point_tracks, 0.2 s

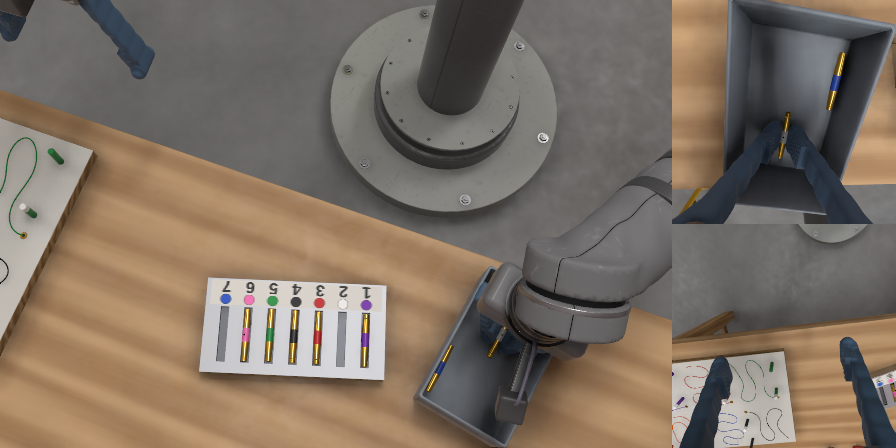R -258 -181 724, -1 29 96, 96 29 -8, 124. L 184 121 802, -1 29 96, -85 -50 14, 7. Camera 1618, 1 -29 -96
0: (28.2, -34.7, 0.609)
1: (9.0, 21.7, 0.730)
2: (143.3, 60.3, 0.719)
10: (530.5, 314.6, 0.687)
11: (491.2, 326.4, 0.804)
12: (512.6, 339.0, 0.800)

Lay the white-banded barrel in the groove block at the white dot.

0: (28.2, -34.6, 0.609)
1: (9.0, 21.8, 0.730)
2: (143.3, 60.3, 0.719)
10: (534.1, 310.8, 0.644)
11: (490.4, 323.9, 0.761)
12: (514.2, 337.2, 0.757)
